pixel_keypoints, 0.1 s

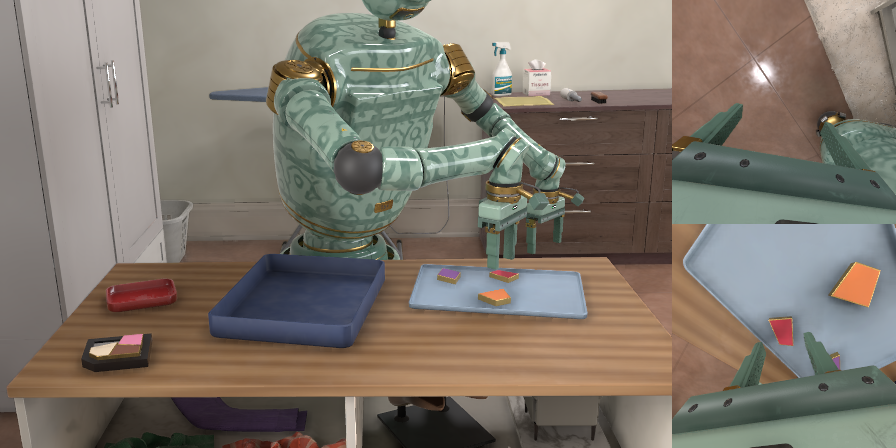R 322 65 1518, 3 95 31, -64 26 -73, 55. L 560 52 2088, 4 95 30, -74 23 -63, 110. Camera 1216, -3 -95 -30

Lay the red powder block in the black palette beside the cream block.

R664462500671541500653558500 L708463500
